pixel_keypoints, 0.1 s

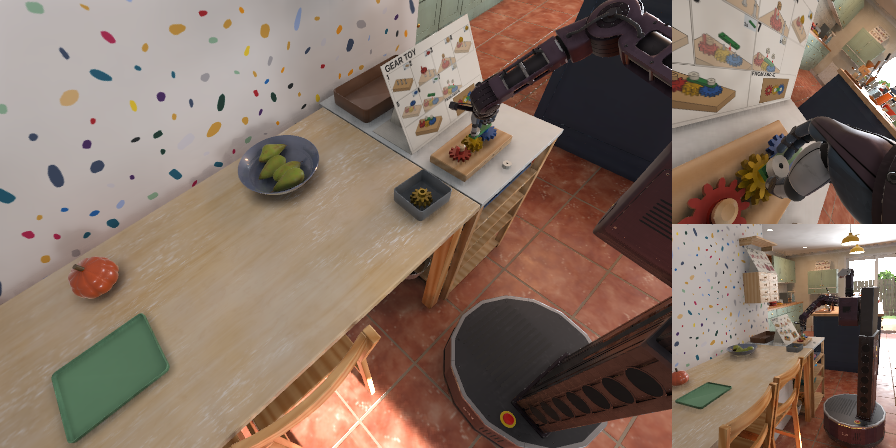R 436 -296 1035, 11 58 81, 47 -75 47, 31, tips 12 17 104, 20 61 105, 5 61 105, -9 34 55, -18 33 50. Base. Camera 809, -11 -58 -81

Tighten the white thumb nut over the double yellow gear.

R647308500639366497636350503t500500500i500500500m500499500r500500500l501500501 B500500500
